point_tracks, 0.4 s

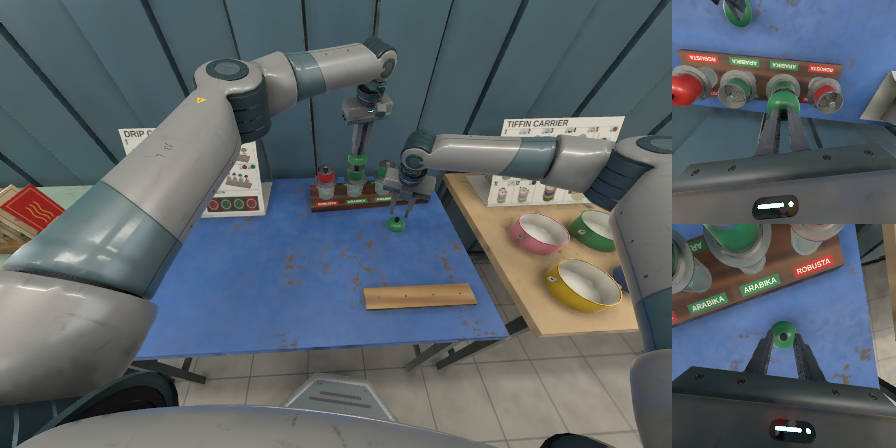R 209 -42 738, 7 49 87, 94 27 -23, 36. L 73 -241 729, -7 50 86, -94 26 -23, 14. Base. Head 7 49. Camera 601, 0 -66 -76
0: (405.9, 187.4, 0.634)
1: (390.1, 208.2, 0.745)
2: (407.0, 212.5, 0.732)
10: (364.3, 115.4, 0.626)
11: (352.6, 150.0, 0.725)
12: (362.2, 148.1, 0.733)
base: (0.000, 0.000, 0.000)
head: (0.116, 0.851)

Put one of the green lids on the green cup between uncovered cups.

10: (366.2, 121.7, 0.623)
11: (354.9, 152.6, 0.729)
12: (360.5, 151.5, 0.734)
